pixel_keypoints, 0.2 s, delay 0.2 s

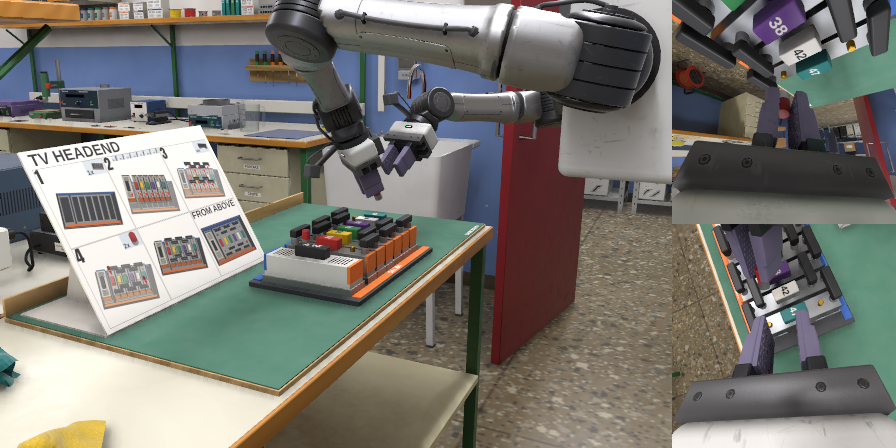R 119 -121 1382, -52 76 -39, -73 -17 66, 26. L 69 -73 1309, 37 81 45, -31 -35 88, 13. Base. Camera 417, -1 -97 -25

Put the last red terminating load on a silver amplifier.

R591351520 L528362519542444509544451512 B500500500
